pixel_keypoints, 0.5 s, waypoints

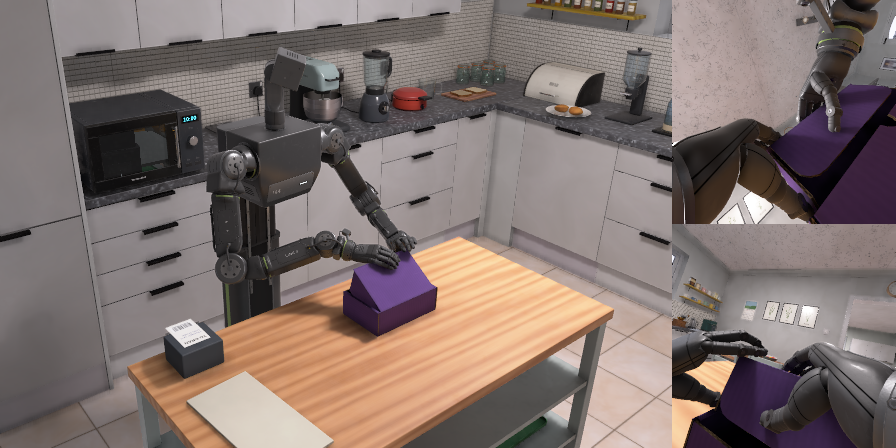R 162 120 2041, 75 56 34, 58 -32 -75, 50, tips 14 8 105, 18 71 105, 4 71 105, -10 72 102, -23 73 92. L 220 110 2077, 22 63 -75, 18 73 66, 81, tips 13 6 104, 18 -87 105, 3 -87 105, -11 -88 102, -23 -86 87. Base. Camera 1107, 1 -91 -42

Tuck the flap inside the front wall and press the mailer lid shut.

R523532504544570506561559503t496500499i500500500m500500500r500500500l500500500 L559517501572570501568538501t508522489i500500501m500500500r500500500l500500501 B500500500
